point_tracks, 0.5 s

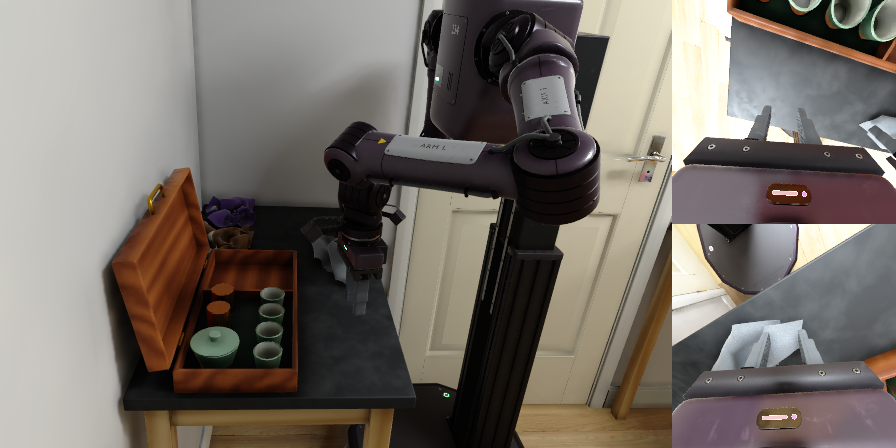R 42 98 1149, -6 91 42, -33 38 -87, 40. L 34 135 900, -6 91 41, -26 -41 88, 36. Base. Camera 600, 6 -91 -41
0: (357.6, 217.9, 1.099)
1: (357.4, 260.7, 1.175)
2: (349.5, 272.7, 1.123)
10: (359.3, 238.5, 0.850)
11: (349.7, 291.4, 0.924)
12: (359.0, 308.7, 0.875)
base: (0.000, 0.000, 0.000)

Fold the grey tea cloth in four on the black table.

0: (357.2, 226.9, 1.109)
1: (356.6, 269.3, 1.183)
2: (349.1, 280.8, 1.134)
